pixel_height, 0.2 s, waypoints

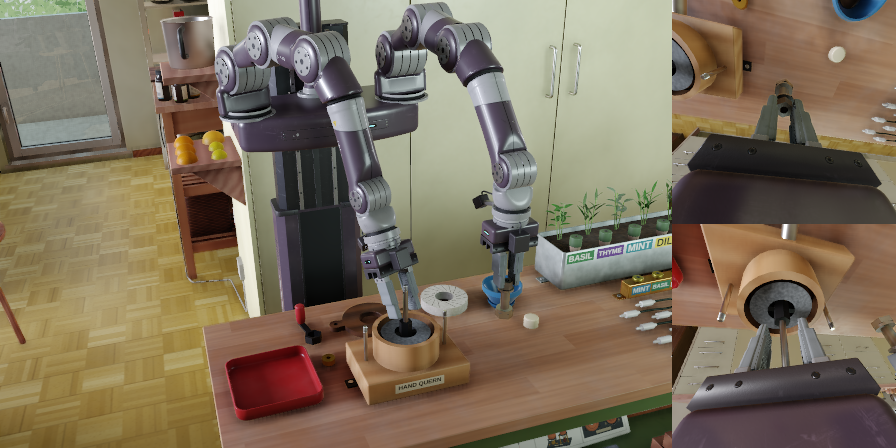R 96 661 1066, 25 91 -33, 80 0 60, 39. L 299 633 1110, 0 100 1, 96 0 27, 21. Base. Camera 807, -2 41 91, 100 5 0

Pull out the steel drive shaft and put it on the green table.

R403307146500499500500 L541297115500500499479 B501501500
